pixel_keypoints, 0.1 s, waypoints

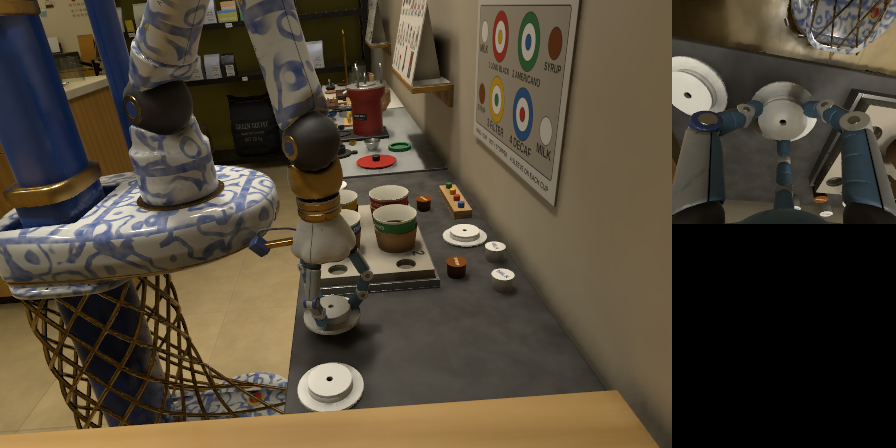R -8 120 693, 9 90 42, 35 -43 83, 51, tips 0 -35 147, 28 16 147, -29 16 146. Base. Camera 453, -9 -90 -43

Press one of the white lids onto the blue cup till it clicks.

R485450533487570540500543522t500510497i486493495m514492495 B500500500
